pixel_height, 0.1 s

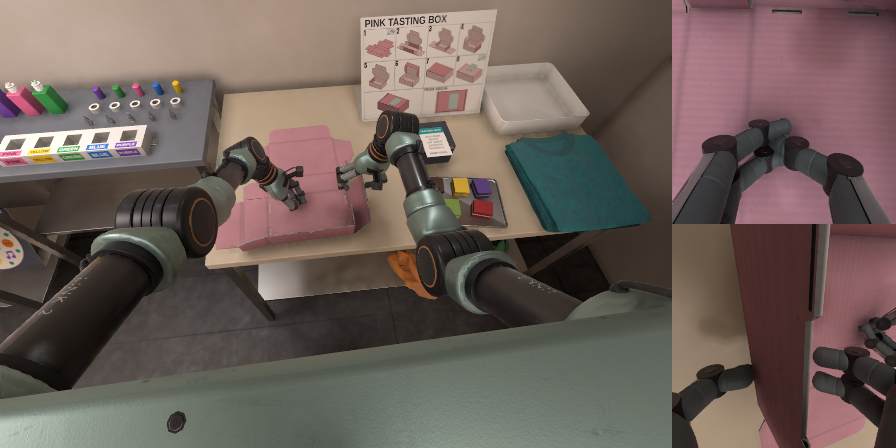R 51 683 507, -33 94 5, -93 -32 -16, 46, tips 0 -32 126, 12 31 130, -12 31 131. L -107 733 489, 42 90 8, 13 2 -99, 0, tips 0 -5 140, 12 -2 144, -12 5 137. Base. Camera 749, 0 87 49, 100 0 0

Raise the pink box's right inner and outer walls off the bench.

R344188063498499506489t500511502i500500500m500500500 L299206004497500500501t500483488i500517491m500508500 B500500501
